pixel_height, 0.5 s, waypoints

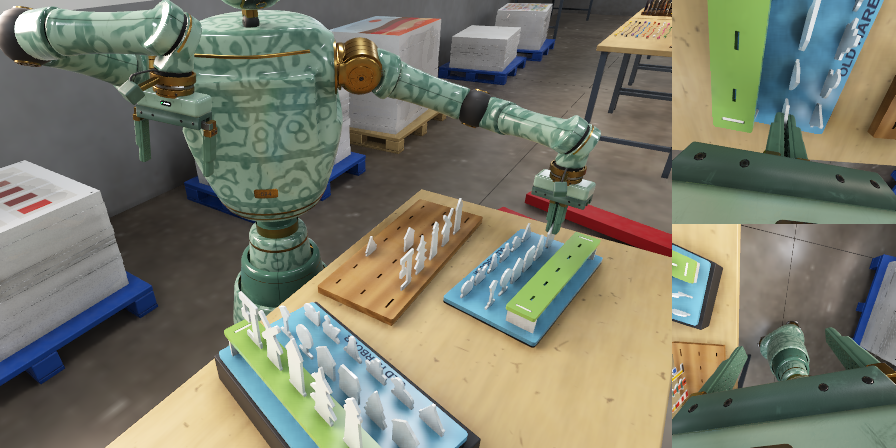R -286 315 748, -16 99 -3, -96 -15 25, 110. L 472 559 892, 0 100 0, -72 0 69, 3. Base. Camera 627, -2 52 86, 100 3 0

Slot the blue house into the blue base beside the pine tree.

R175160312 L551230057500500501497 B500500500
